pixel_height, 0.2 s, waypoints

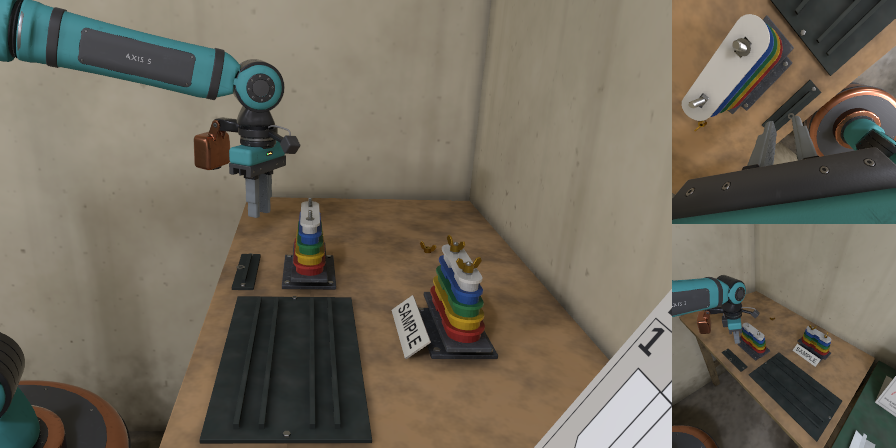R -132 333 1030, 1 100 0, -48 0 -87, 24. Camera 465, 1 33 94, 100 -3 0

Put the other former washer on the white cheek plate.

R244231083500459501500
